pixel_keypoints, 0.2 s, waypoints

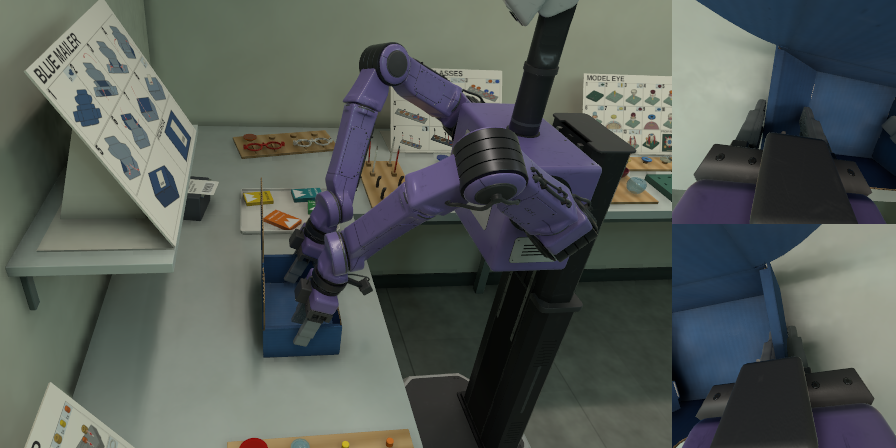R -107 120 1302, -49 76 43, -13 -55 82, 13. L -71 212 1107, -41 77 48, -13 -58 81, 50. Base. Camera 1661, 8 -84 -54

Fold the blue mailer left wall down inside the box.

R478521501454581505454573496 L490611512461658501463690506 B500500500
